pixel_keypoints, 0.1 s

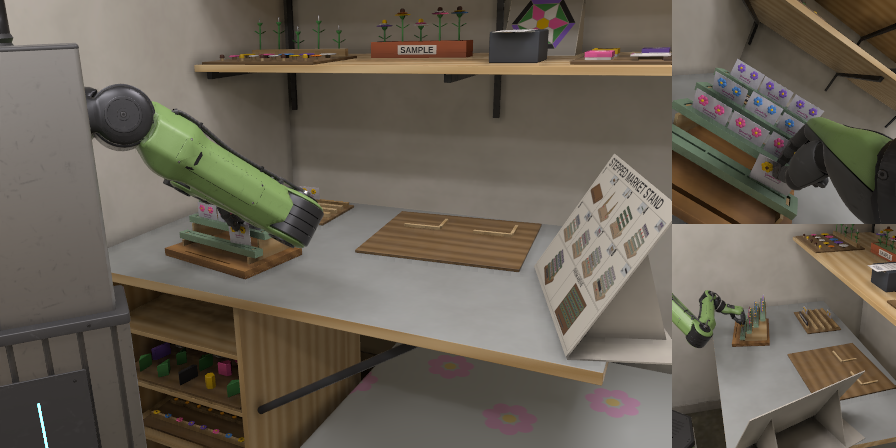R -227 6 1535, 12 83 55, 58 -50 64, 0, tips 21 45 123, 21 57 126, 6 34 78, -10 33 67. Base. Camera 559, -3 -95 -30

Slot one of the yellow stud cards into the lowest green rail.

R392438501400507501405501501t500505498i500494498m500500500r500500500 B500500500
